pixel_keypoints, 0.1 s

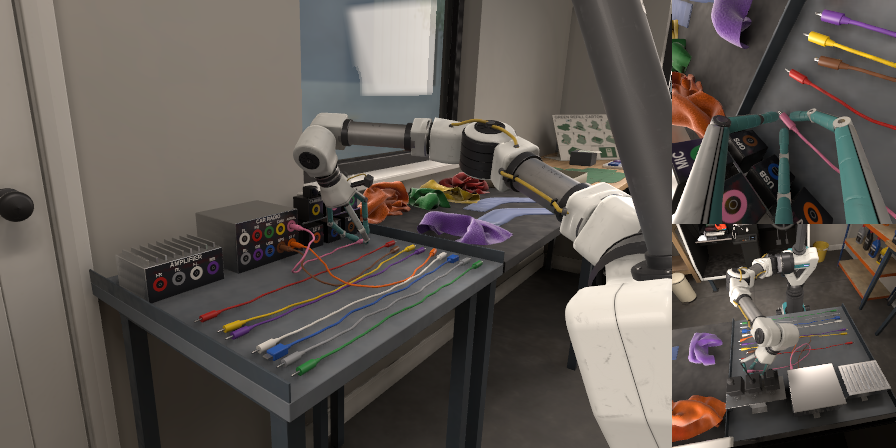R 68 32 1179, 40 66 63, -53 73 -43, 21, tips 0 -16 199, 14 9 200, -15 9 199. Base. Camera 357, 0 -97 -26

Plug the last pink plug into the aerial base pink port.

R507474502t500500500i501500500m500500500 B500500500
